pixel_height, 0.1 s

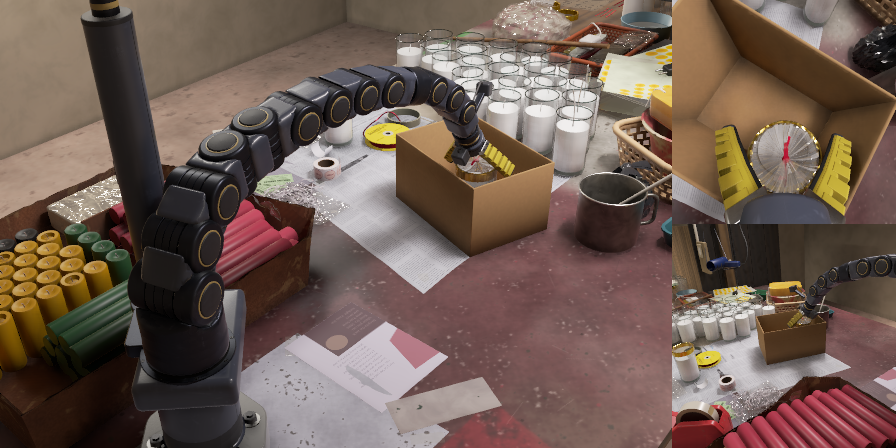R 226 667 1225, 33 84 44, 81 0 -59, 79. Camera 795, -3 54 84, 100 5 0

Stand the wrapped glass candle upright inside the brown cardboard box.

R479161133500500500499
